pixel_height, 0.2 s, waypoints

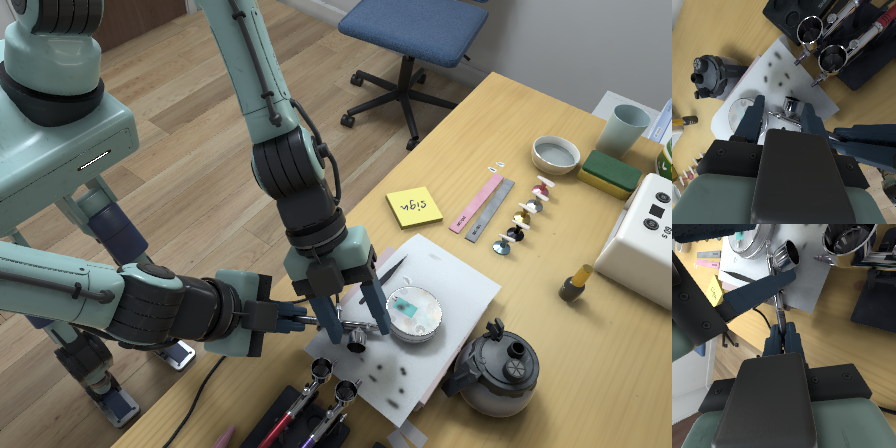R -20 593 328, 63 70 34, -9 50 -86, 9. L 64 557 301, 41 81 -42, -89 45 0, 53. Camera 645, 5 77 64, 100 -6 0

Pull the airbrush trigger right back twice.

R292317052500500500497 L364325088500500500501
